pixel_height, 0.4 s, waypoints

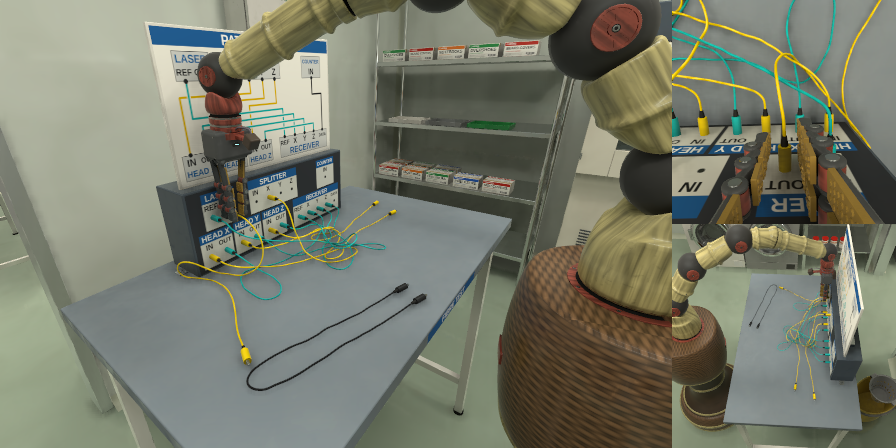R -233 274 718, -4 100 4, -60 1 -80, 25. Base. Camera 418, -1 40 92, 100 2 0

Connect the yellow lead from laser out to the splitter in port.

R235202160500499501499 B500500500
